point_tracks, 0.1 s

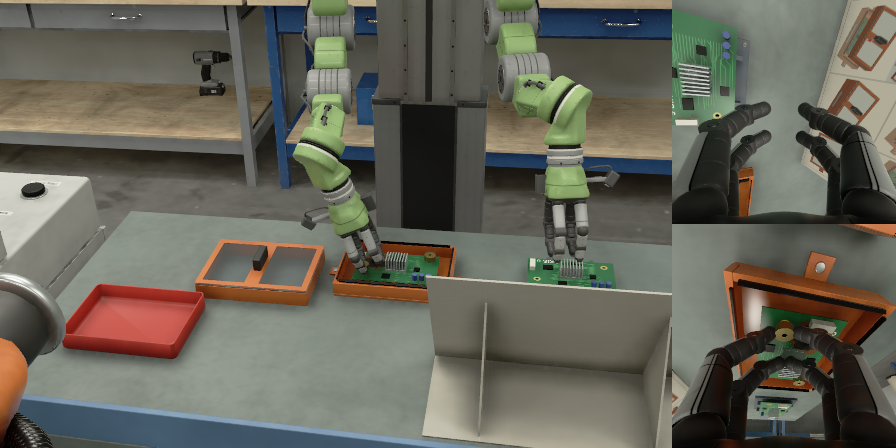R 68 69 1603, 39 80 46, -1 -50 87, 16, tips 19 -15 147, 18 17 147, -18 7 143, -18 -6 143. L 396 47 1436, 5 99 16, -6 16 -98, 28, tips 18 22 147, 18 -22 147, -18 -22 147, -18 22 147. Base. Camera 917, -5 -86 -50
0: (346.2, 208.6, 1.548)
1: (370.5, 263.7, 1.588)
2: (369.5, 253.7, 1.619)
3: (0.019, -0.015, 0.147)
4: (0.018, 0.017, 0.147)
5: (-0.018, 0.007, 0.143)
6: (-0.018, -0.006, 0.143)
10: (563.9, 180.9, 1.416)
11: (567.4, 252.8, 1.412)
12: (561.4, 247.3, 1.459)
13: (0.018, 0.022, 0.147)
14: (0.018, -0.022, 0.147)
15: (-0.018, -0.022, 0.147)
16: (-0.018, 0.022, 0.147)
base: (0.000, 0.000, 0.000)

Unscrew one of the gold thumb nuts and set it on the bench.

0: (347.2, 210.1, 1.542)
1: (371.4, 260.0, 1.599)
2: (367.9, 254.4, 1.616)
3: (0.018, -0.007, 0.144)
4: (0.018, 0.008, 0.144)
5: (-0.018, 0.009, 0.144)
6: (-0.018, -0.008, 0.144)
10: (563.9, 180.8, 1.416)
11: (567.3, 252.6, 1.412)
12: (561.3, 247.1, 1.459)
14: (0.018, -0.021, 0.147)
16: (-0.018, 0.023, 0.147)
